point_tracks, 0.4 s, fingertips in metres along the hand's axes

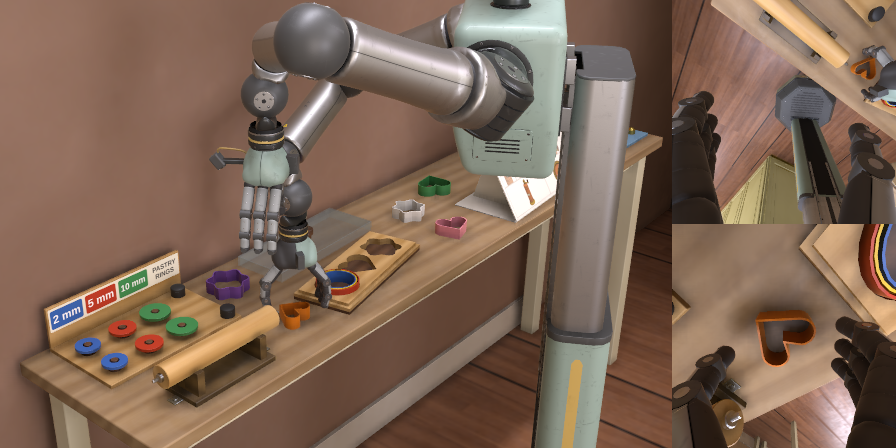R -85 157 2015, 0 90 43, 96 -13 27, 100, tips 0 -59 145, 23 57 146, 0 58 147, -23 57 146. L -114 2 1663, 0 90 43, 19 -42 89, 126, tips 0 76 145, 23 -74 147, 0 -74 147, -23 -74 147. Base. Camera 1879, 0 -90 -43
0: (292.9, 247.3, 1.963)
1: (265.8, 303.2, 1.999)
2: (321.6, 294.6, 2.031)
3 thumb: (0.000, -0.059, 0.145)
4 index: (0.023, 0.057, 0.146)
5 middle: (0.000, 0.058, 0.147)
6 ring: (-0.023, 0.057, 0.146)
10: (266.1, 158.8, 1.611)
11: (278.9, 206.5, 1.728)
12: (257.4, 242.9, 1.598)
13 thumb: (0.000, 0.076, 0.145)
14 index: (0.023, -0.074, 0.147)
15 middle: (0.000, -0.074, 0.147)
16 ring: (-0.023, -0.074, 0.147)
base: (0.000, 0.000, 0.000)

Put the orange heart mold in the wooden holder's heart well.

0: (292.6, 255.2, 1.970)
1: (272.2, 309.7, 2.010)
2: (315.4, 303.3, 2.033)
3 thumb: (0.000, -0.048, 0.145)
4 index: (0.023, 0.038, 0.146)
5 middle: (0.000, 0.040, 0.147)
6 ring: (-0.023, 0.038, 0.146)
10: (266.1, 158.8, 1.611)
11: (278.9, 206.6, 1.727)
12: (257.4, 242.9, 1.598)
